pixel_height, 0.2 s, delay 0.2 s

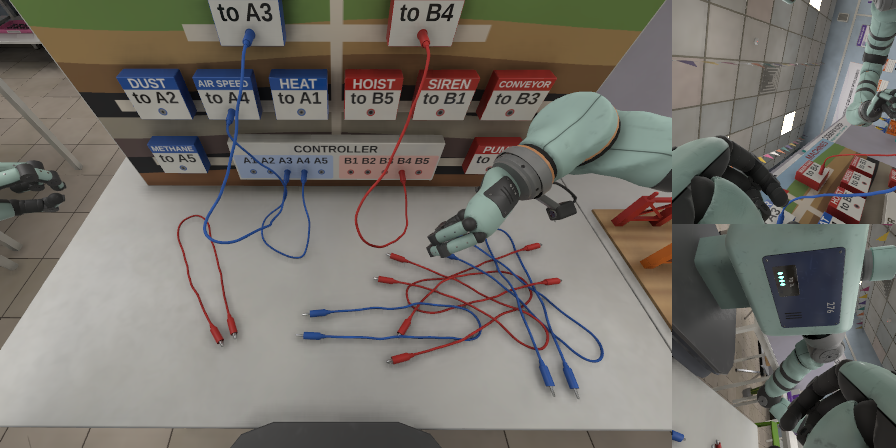R 120 312 198, -62 78 3, -52 -38 -77, 7, tips 14 25 91, 15 53 92, 5 36 62. L -307 243 226, 67 51 54, -62 79 3, 7, tips 14 -25 90, 15 -53 92, 5 -36 62. Base. Head 0 41. Camera 503, 0 81 59, 100 0 0

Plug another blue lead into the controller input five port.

R362269145525452488499t500500500i500500500m500500500 L066190260500500500501t500500500i500500500m500500499 B500500500 E501500
